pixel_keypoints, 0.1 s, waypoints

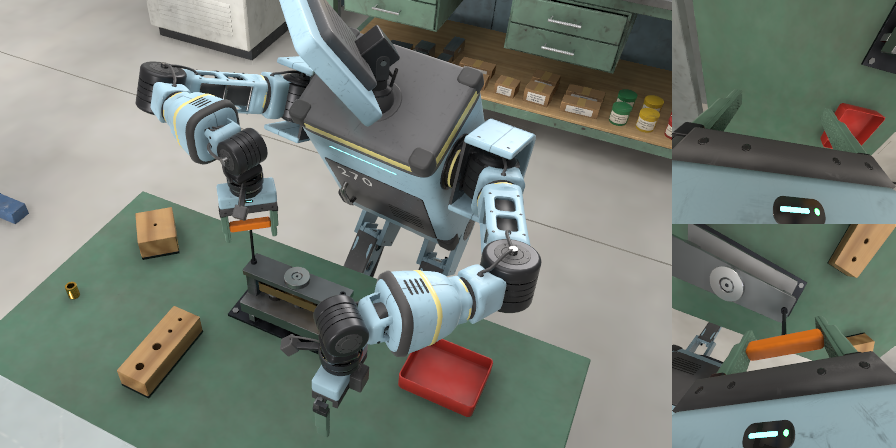R -174 17 1407, -1 72 69, -98 14 -16, 83. L 7 304 1179, 0 72 69, 45 -61 65, 110. Base. Camera 1212, 0 -73 -69

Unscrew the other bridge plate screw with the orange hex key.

R410445500426491515402532484 L503701500 B500500500
